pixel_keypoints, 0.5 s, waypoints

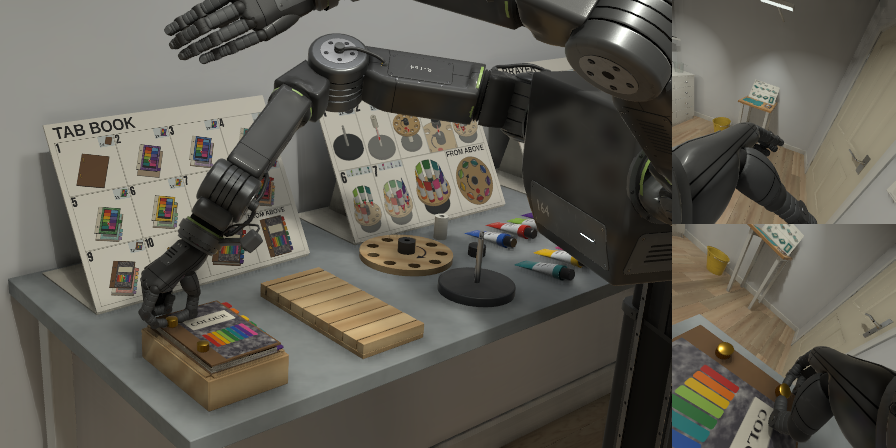R -224 139 1271, -3 94 35, -83 17 -53, 4, tips 14 27 89, 15 51 90, 5 36 61, -8 34 55, -18 33 49. L -141 -206 978, -81 35 47, 38 -31 87, 81, tips 13 10 103, 18 -89 104, 3 -90 105, -11 -90 102, -24 -88 86. Base. Camera 643, 4 -94 -35

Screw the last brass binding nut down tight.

R336527500343651493330647506t503520489i503483490m500500495r500500496l501500496 L454132499388197499340215499 B500500500
